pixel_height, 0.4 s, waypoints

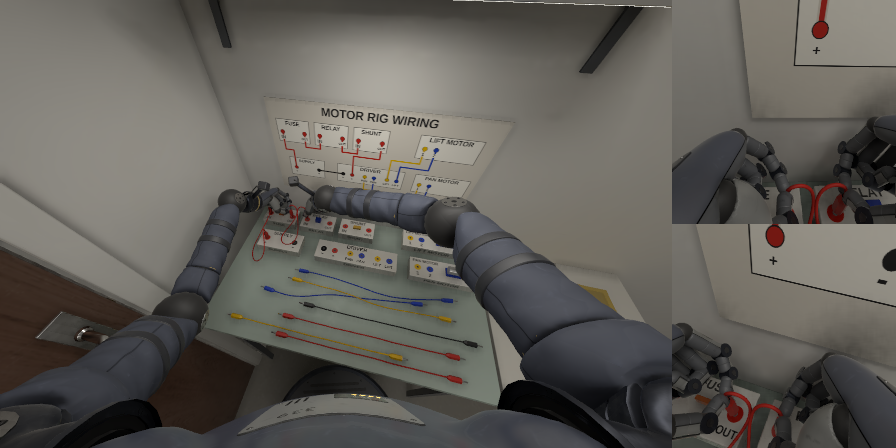R -108 604 538, -49 87 1, 23 12 97, 0, tips 18 38 107, 20 52 108, 7 43 68, -10 41 61, -21 40 55. L -166 600 552, 61 79 2, 3 0 -100, 0, tips 18 -39 107, 21 -52 108, 7 -45 62, -10 -43 56, -22 -42 50. Base. Camera 677, 0 78 63, 100 0 0

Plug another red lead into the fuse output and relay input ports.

R305211072t500505498i501496498m500500500r500500500l500500500 L290208074497500504501t501485490i501513491m500500500r500500500l500500500 B500500500
